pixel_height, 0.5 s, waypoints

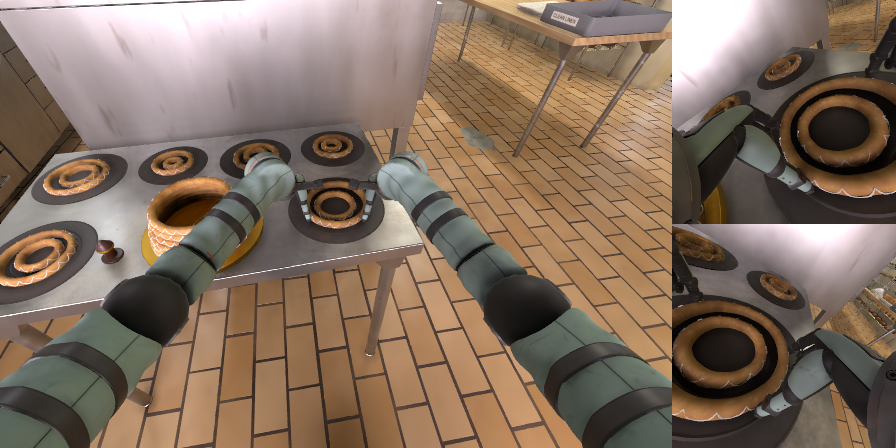R 72 497 541, -28 96 4, 13 -1 99, 54, tips 10 -6 104, 11 85 104, 5 37 62. L -70 497 541, 29 96 4, 13 1 -99, 54, tips 11 6 104, 11 -85 105, 5 -36 62. Base. Head 0 33. Camera 516, 0 73 69, 100 0 0

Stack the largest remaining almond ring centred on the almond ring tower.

R366180089500500500485t505502501i504496502m500500500 L305181089500500500483t501491501i501510502m500500497 B500500500
